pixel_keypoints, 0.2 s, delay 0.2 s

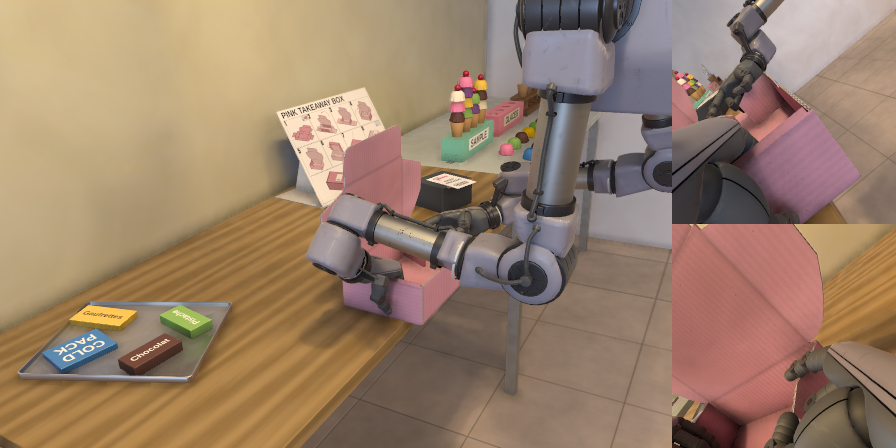R 220 38 1317, -50 54 -68, -82 -7 56, 18, tips 24 44 94, 27 114 120, 5 40 64, -11 38 58, -27 36 54. L 102 158 1164, 18 85 50, -58 50 -64, 3, tips 14 -41 122, 22 -60 124, 5 -59 124, -12 -58 122, -31 -59 110. Base. Camera 1387, -6 -93 -37

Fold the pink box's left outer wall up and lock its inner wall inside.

R621486495607531496594530493t500500500i500499501m500500500r500500500l499500500 L543551490548633492554625489t503473486i499518492m500510495r500506498l500502500
